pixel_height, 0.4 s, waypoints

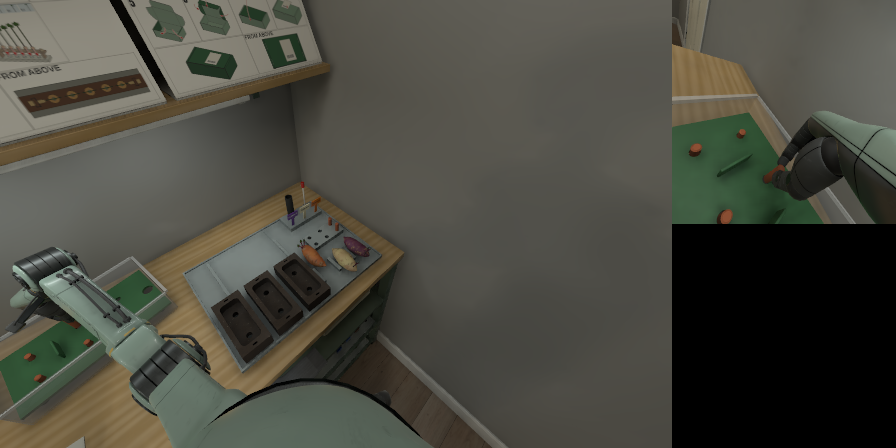R -715 651 301, -6 100 1, -98 -6 17, 1, tips 20 42 148, 21 70 150, 9 54 76, -13 51 68. Base. Camera 748, 0 71 70, 100 0 0

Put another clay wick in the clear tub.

R064317090501500499499t502510497i501491497m500500500r500499500 B501500500
